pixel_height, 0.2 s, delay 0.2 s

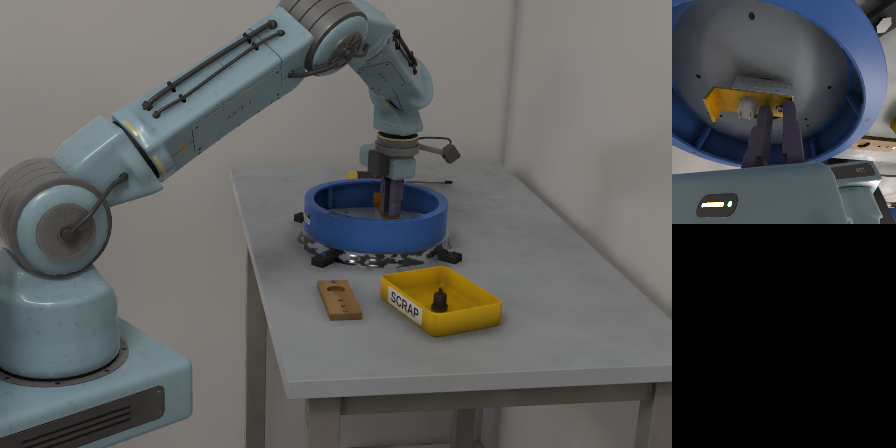R 109 546 1681, -1 100 0, 51 1 -86, 13. Camera 609, 1 32 95, 100 -3 0

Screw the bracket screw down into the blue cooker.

R392206064500500500487
